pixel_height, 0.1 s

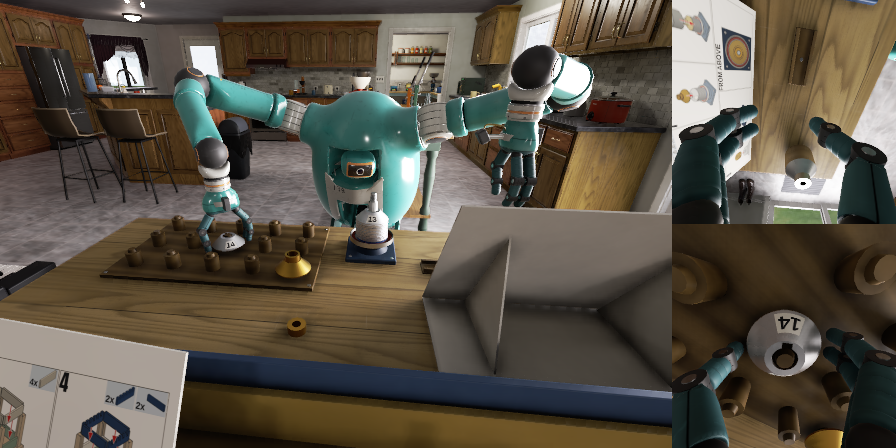R -286 401 756, 2 100 1, 77 -2 63, 91, tips 0 -55 146, 12 54 147, -12 53 147. L 350 220 626, -1 100 0, 1 0 100, 57, tips 0 37 146, 12 -37 147, -12 -37 147. Base. Camera 423, 0 42 91, 100 0 0

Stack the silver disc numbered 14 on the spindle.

R228240023500500500498t500503500i500498500m500499500 L504193204500500500499t500500500i500501500m500500500
